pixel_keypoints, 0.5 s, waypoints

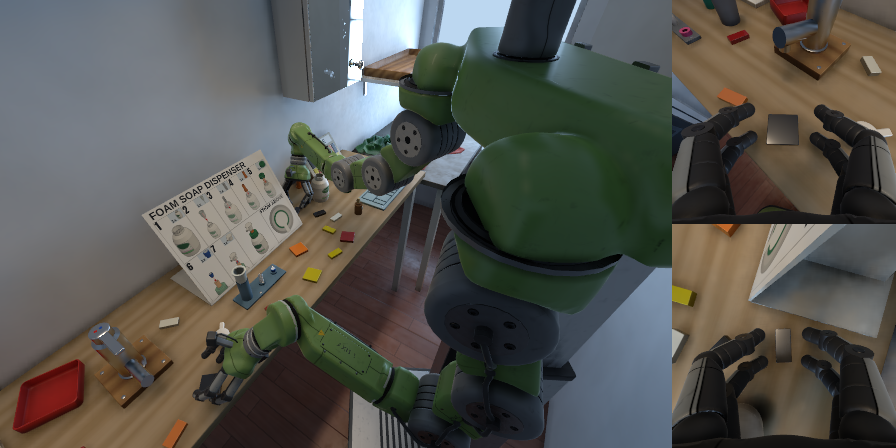R -154 -77 1162, -9 97 24, -97 -14 21, 41, tips 18 -28 147, 18 28 147, -18 28 146, -18 -28 147. L -272 326 655, -73 58 35, -13 -63 77, 66, tips 18 41 147, 18 -40 146, -18 -40 146, -18 40 146. Base. Camera 712, -2 -77 -63

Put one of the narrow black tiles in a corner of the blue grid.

R461429505469477505451473506t500500500i500500500m500500500r500500500 L409687500378693504371757496t500500500i500499500m500499500r500501500 B500500500
